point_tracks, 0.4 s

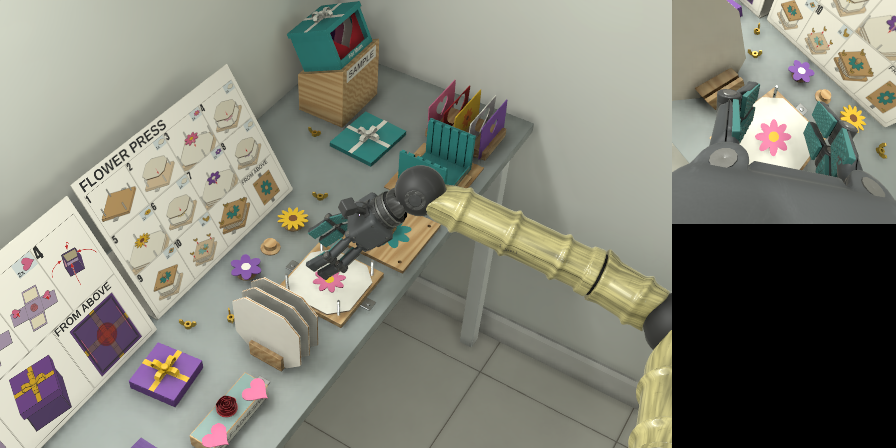R -26 50 1684, -74 46 49, 2 -71 71, 70. Base. Camera 2143, 0 -69 -72
0: (370.4, 219.9, 1.626)
1: (320.1, 268.6, 1.652)
2: (321.7, 232.8, 1.716)
base: (0.000, 0.000, 0.000)

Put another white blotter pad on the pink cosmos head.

0: (372.3, 223.2, 1.611)
1: (321.8, 263.0, 1.654)
2: (323.6, 243.0, 1.690)
